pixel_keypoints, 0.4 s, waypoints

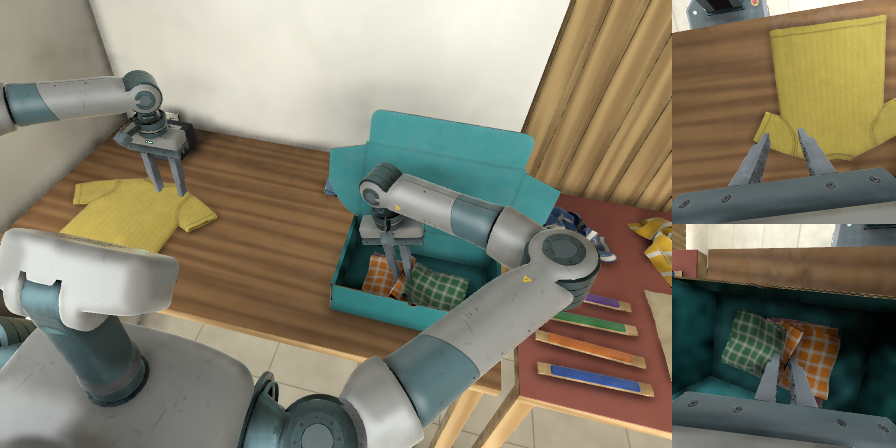R 154 115 1026, 25 73 63, -94 2 34, 16. L -409 -89 1103, -3 71 70, -97 -19 15, 51. Base. Camera 840, 3 -71 -70

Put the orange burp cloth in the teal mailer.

R566518493574573500564573494 L323385500 B500500500
